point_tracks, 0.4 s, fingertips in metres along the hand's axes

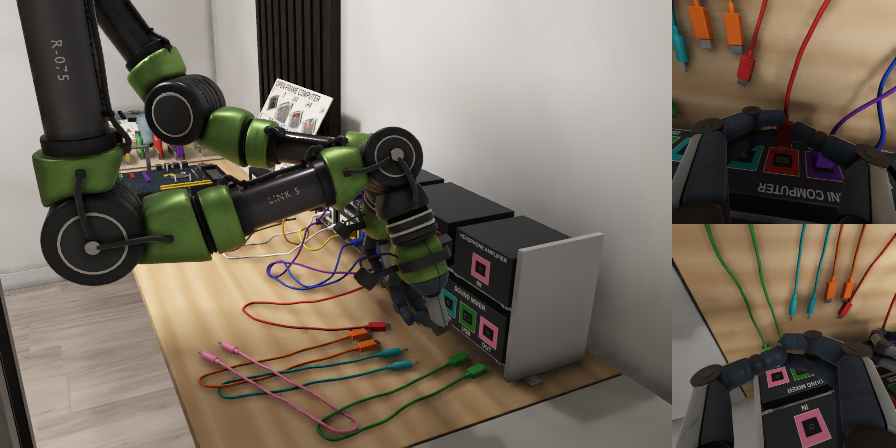R 113 134 836, 8 78 62, -46 -53 72, 0, tips 0 -6 126, 12 5 131, -12 5 131. L 84 102 1057, 10 95 30, -38 -25 89, 7, tips 0 14 127, 12 -8 129, -12 -12 130. Base. Camera 1305, 0 -93 -36
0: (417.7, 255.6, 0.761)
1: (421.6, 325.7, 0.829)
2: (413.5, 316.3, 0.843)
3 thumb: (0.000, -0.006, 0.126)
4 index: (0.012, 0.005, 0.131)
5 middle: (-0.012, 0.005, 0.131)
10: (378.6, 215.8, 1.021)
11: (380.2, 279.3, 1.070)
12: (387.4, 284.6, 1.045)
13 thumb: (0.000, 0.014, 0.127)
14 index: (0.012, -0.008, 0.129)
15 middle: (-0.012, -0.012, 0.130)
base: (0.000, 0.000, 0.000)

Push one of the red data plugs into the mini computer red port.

0: (418.1, 255.7, 0.762)
1: (421.9, 325.8, 0.829)
2: (413.8, 316.4, 0.843)
3 thumb: (0.000, 0.011, 0.112)
4 index: (0.012, -0.010, 0.120)
5 middle: (-0.012, -0.010, 0.120)
10: (385.7, 212.9, 1.034)
11: (388.1, 278.3, 1.072)
12: (393.2, 281.5, 1.054)
13 thumb: (0.000, 0.004, 0.121)
14 index: (0.012, 0.000, 0.125)
15 middle: (-0.012, -0.003, 0.125)
